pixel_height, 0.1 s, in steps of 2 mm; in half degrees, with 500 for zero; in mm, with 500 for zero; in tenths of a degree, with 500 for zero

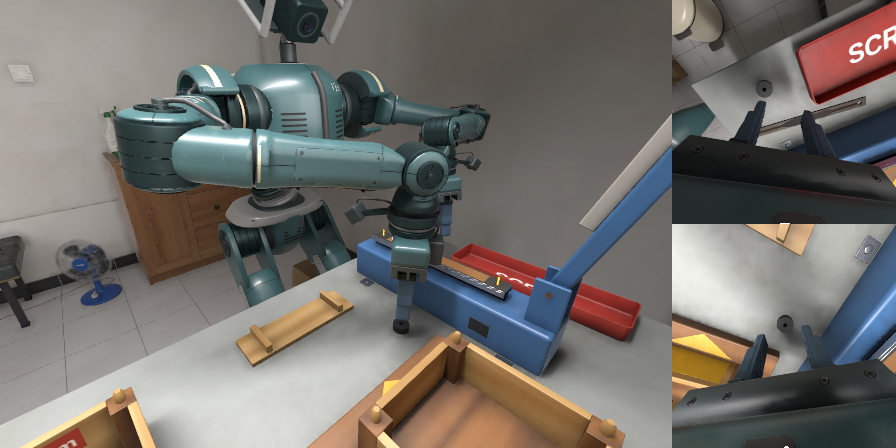R 101 306 393, -2 100 0, 21 0 98, 46. L 234 294 643, 9 99 -8, 7 -9 -99, 47. Base. Camera 1149, -1 40 91, 100 2 0

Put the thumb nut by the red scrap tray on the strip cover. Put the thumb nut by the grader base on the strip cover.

R402299422500500500500 L439225423508486508500
